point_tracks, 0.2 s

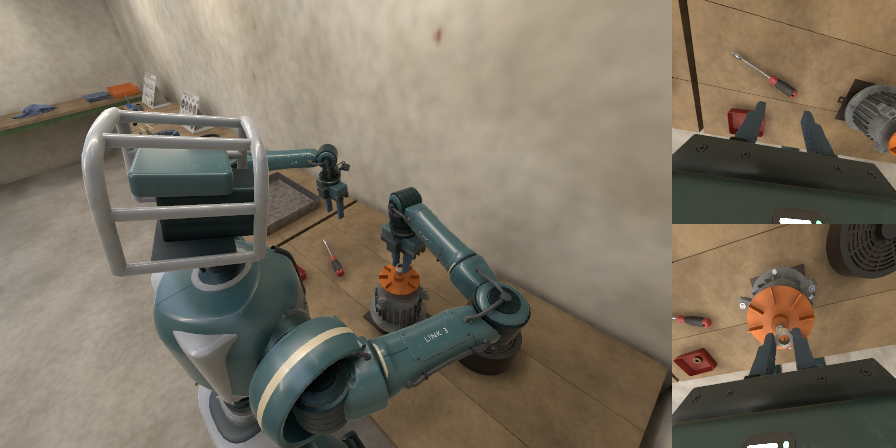R 179 113 839, 8 78 61, 64 43 -64, 24. L -3 -43 1058, 11 78 61, 64 41 -65, 50. Base. Camera 869, -10 -79 -61
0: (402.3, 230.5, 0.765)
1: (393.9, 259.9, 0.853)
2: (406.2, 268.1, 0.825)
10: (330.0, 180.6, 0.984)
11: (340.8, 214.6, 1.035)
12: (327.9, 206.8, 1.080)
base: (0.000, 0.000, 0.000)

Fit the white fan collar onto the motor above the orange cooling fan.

0: (401.0, 231.4, 0.774)
1: (396.1, 262.4, 0.854)
2: (401.6, 266.2, 0.842)
10: (330.0, 180.6, 0.984)
11: (340.8, 214.7, 1.034)
12: (327.9, 206.8, 1.080)
